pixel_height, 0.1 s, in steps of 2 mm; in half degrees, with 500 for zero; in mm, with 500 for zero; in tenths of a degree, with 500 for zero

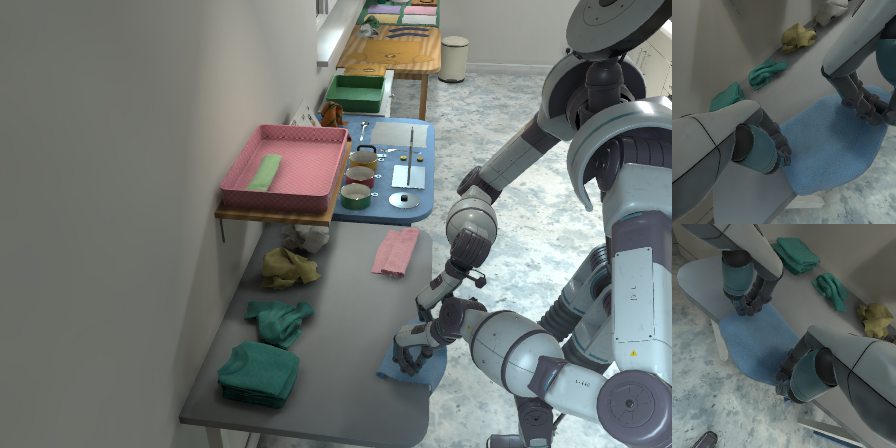R 275 1112 1153, 24 97 -3, -97 24 -3, 0, tips 21 47 154, 30 67 156, 6 64 155. L 188 1113 1010, 4 100 -2, 91 -5 -41, 0, tips 22 -55 153, 29 -69 154, 6 -62 154. Base. Camera 1892, -1 56 83, 100 1 0

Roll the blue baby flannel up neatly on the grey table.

R440325390t501512496i499492496m500496498 L406365389500500500500t501495498i500505498m500500499 B500500500
